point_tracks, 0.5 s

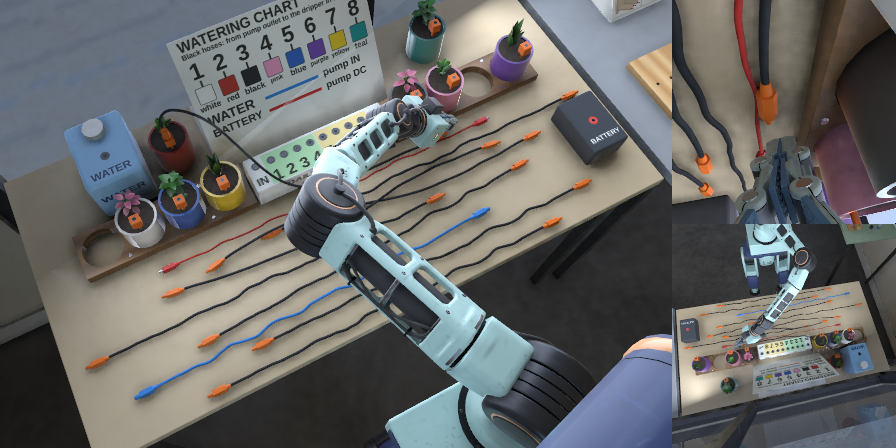R 250 -227 1361, 55 -13 83, -65 -70 31, 0. Base. Camera 1200, -1 -40 -92
0: (424.8, 120.6, 1.262)
1: (451.0, 123.8, 1.358)
2: (444.7, 118.0, 1.364)
base: (0.000, 0.000, 0.000)

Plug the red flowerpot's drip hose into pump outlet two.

0: (427.3, 125.2, 1.279)
1: (456.7, 131.0, 1.372)
2: (442.8, 118.5, 1.385)
